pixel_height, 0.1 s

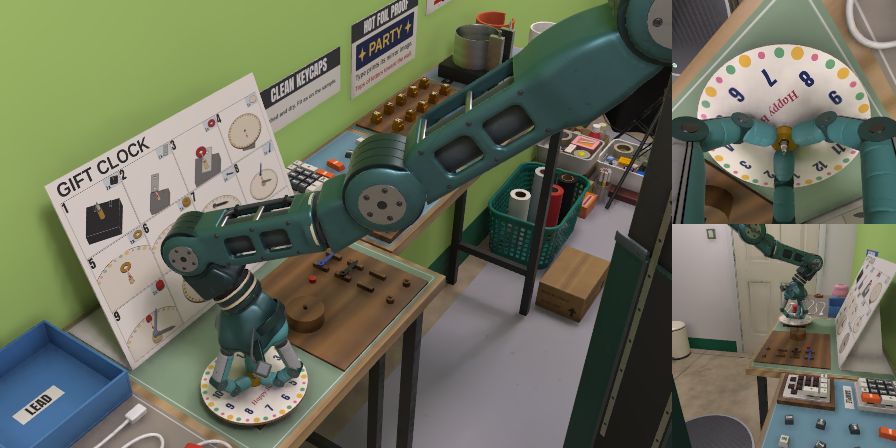R -117 833 766, -2 100 2, -96 -2 27, 16, tips 0 -16 135, 14 8 136, -14 8 136. Base. Camera 852, 0 59 81, 100 0 0

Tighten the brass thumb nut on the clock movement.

R253381018497558501485t500505497i492496496m508495494 B500500500
